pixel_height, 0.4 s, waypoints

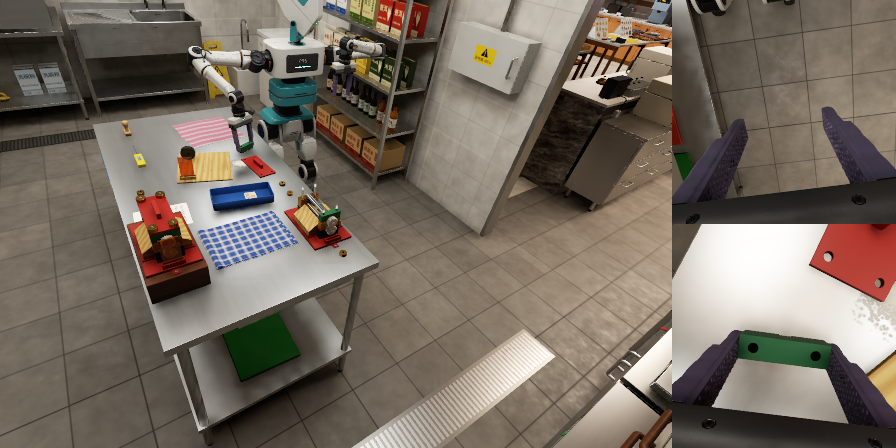R -395 983 1800, 14 99 -10, -55 0 -83, 88. L 103 739 2055, 0 100 0, 83 0 55, 80. Base. Camera 1005, 6 63 77, 99 -10 0

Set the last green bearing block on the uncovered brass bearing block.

R251135126500513498490 B500500500
